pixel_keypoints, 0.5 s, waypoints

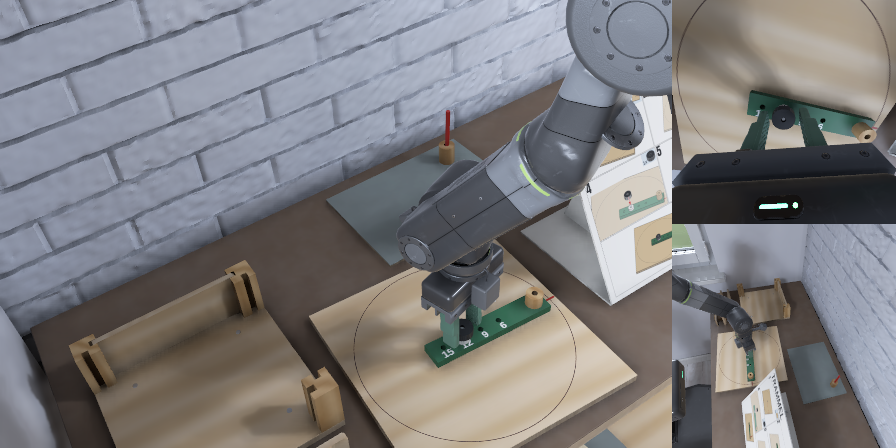R 170 137 958, 11 73 67, 69 -54 48, 39. Base. Camera 814, -11 -73 -67

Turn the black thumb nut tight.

R626559499635675492616628507 B500500500
